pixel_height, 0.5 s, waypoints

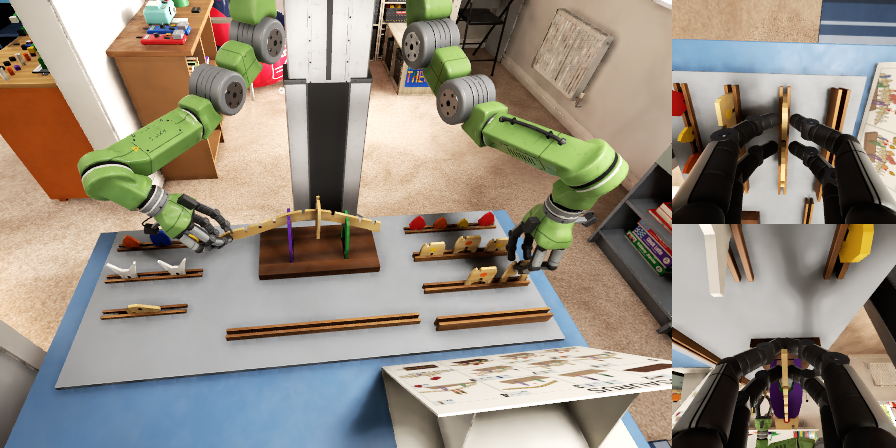R -235 613 507, 64 77 7, -11 0 99, 0, tips 18 -5 145, 18 4 145, -18 9 146, -18 -7 146. L 426 595 452, 0 100 1, 11 1 -99, 11, tips 18 13 146, 18 -13 147, -18 -14 147, -18 14 147. Base. Camera 698, 3 74 68, 100 -4 0

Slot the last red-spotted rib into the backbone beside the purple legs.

R221238085500500501500t500523485i500468477m500463474r500538473 L523260102500500500489t500492498i500512496m500513497r500487496 B500500500
